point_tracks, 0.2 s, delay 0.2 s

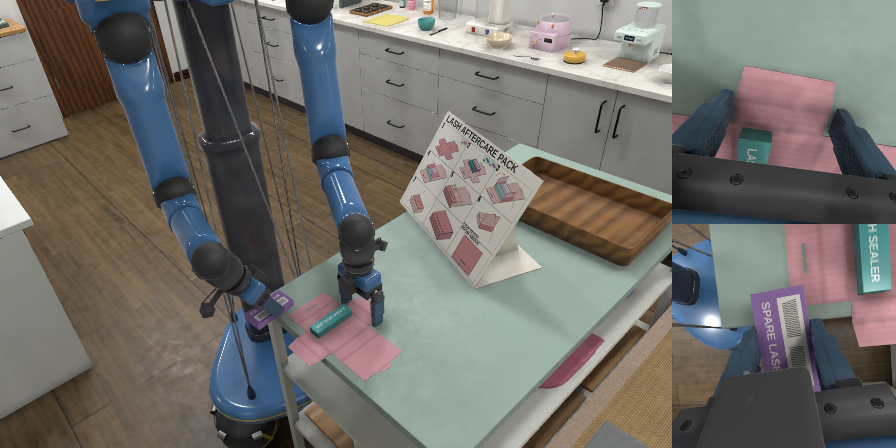R -153 182 1212, 41 49 77, 70 37 -61, 51. L 60 197 1244, 8 81 58, 66 39 -64, 93. Base. Camera 897, -8 -81 -58
0: (238.8, 281.4, 1.120)
1: (258.2, 295.9, 1.234)
2: (277.7, 310.2, 1.191)
10: (357.9, 268.4, 1.175)
11: (377.9, 320.1, 1.208)
12: (344.4, 295.9, 1.281)
base: (0.000, 0.000, 0.000)

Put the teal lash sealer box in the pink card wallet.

0: (238.9, 281.5, 1.120)
1: (258.8, 296.4, 1.232)
2: (277.2, 309.9, 1.191)
10: (357.9, 268.6, 1.178)
11: (376.5, 319.4, 1.213)
12: (345.5, 297.0, 1.281)
